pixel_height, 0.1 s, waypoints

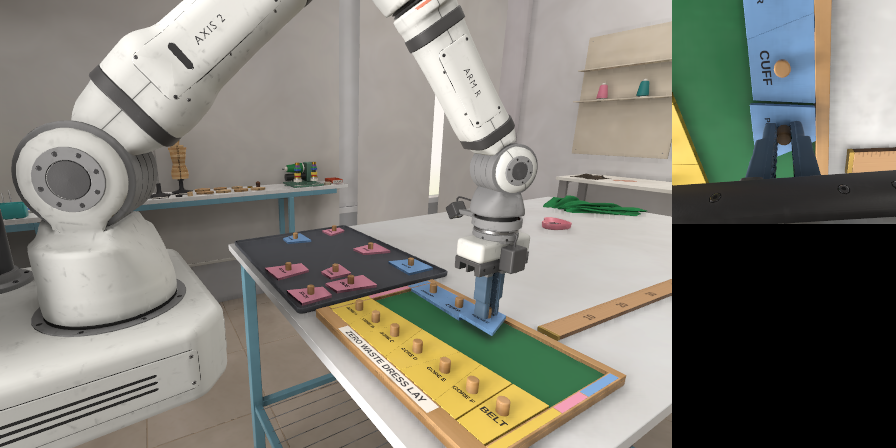R 240 279 531, 0 100 1, 87 -1 49, 12. Base. Camera 318, 0 25 97, 100 0 0

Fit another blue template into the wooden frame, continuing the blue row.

R485311031500500500488 B499500500
